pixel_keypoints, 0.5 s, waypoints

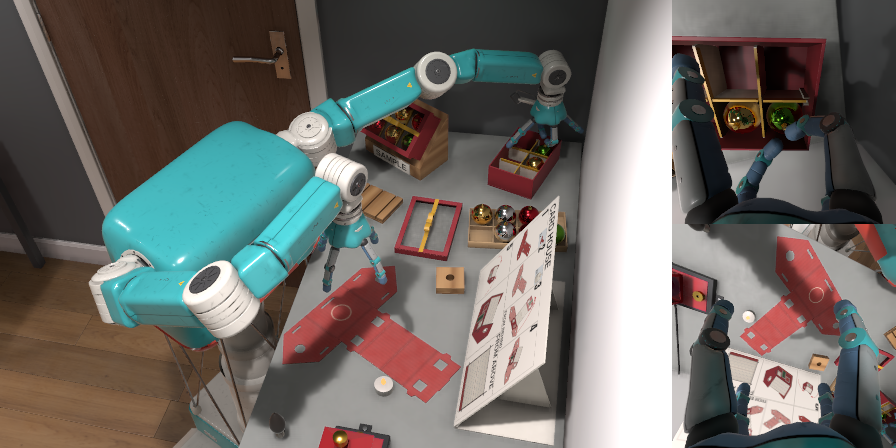R 29 72 1458, 9 71 70, 62 -59 51, 126, tips 0 -73 123, 72 0 123, 0 72 123, -72 0 123. L 529 -210 1954, 10 71 70, -21 -67 71, 9, tips 0 11 111, 96 0 109, 0 -11 111, -93 0 112. Base. Camera 1341, -9 -71 -70

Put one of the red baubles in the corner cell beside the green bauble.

R509488500 L703341460696393464701407460t500500500i500500500m500500500r496500497 B500500500
